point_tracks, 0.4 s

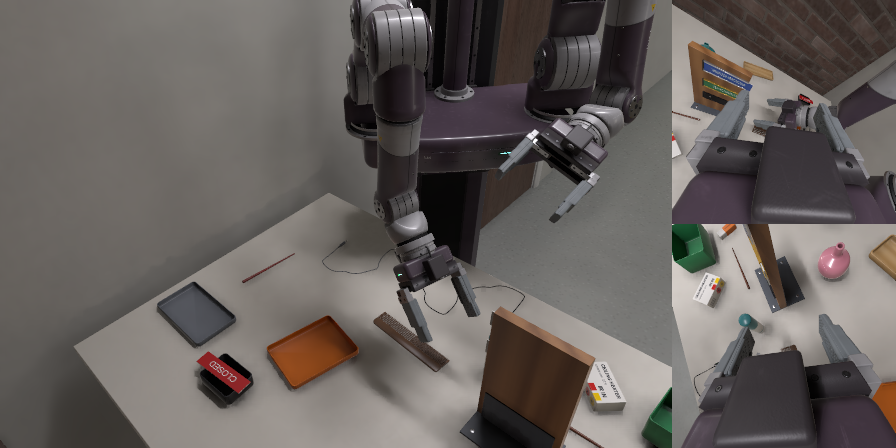R 192 167 880, 39 92 -6, -86 34 -38, 94. L 299 -50 791, -71 66 -24, -70 -65 29, 94. Base. Camera 816, -6 -80 -60
0: (419.1, 256.3, 0.888)
1: (472.8, 307.5, 0.902)
2: (420.9, 335.1, 0.859)
10: (576.4, 141.6, 0.820)
11: (500.1, 167.4, 0.808)
12: (560.5, 214.2, 0.774)
base: (0.000, 0.000, 0.000)

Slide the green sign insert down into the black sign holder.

0: (435.3, 255.6, 0.890)
1: (496.2, 298.6, 0.901)
2: (452.5, 332.7, 0.848)
10: (576.4, 141.7, 0.820)
11: (500.1, 167.5, 0.808)
12: (560.5, 214.3, 0.774)
